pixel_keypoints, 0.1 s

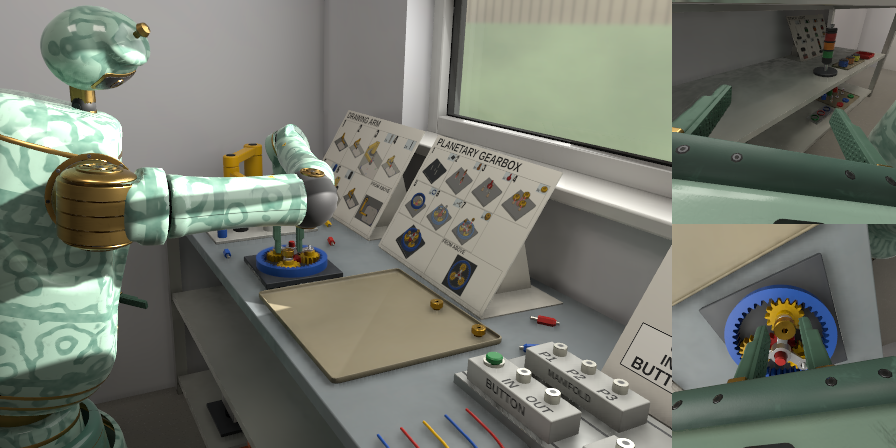R -99 46 1321, -1 95 30, -97 6 -22, 33. L -487 224 1480, 95 17 -28, -33 51 -80, 110. Base. Camera 1276, 1 -95 -30

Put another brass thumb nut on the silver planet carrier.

R452444498 B500500500
